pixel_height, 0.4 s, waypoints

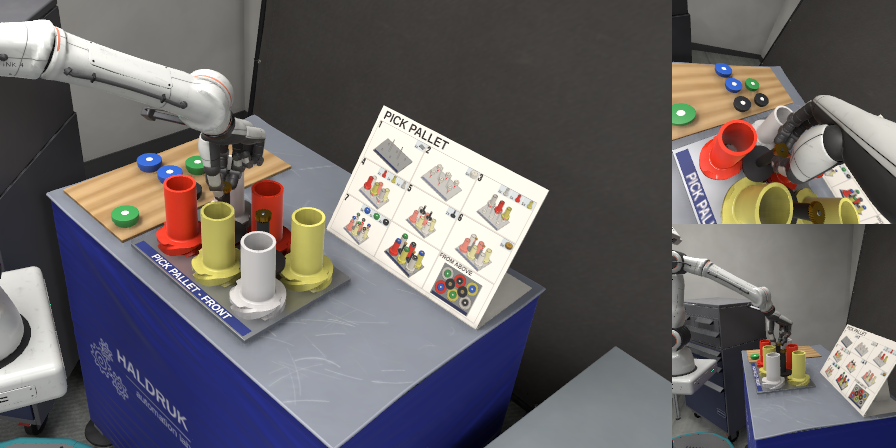R -172 887 1336, -1 100 0, 24 0 97, 21, tips 22 44 176, 34 87 178, 9 87 177, -14 57 90, -30 55 81. Base. Camera 1053, 4 59 81, 100 -6 0

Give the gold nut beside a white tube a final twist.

R222183166500534499485t503529490i497485495m500485494r500501493l500502494 B500500500
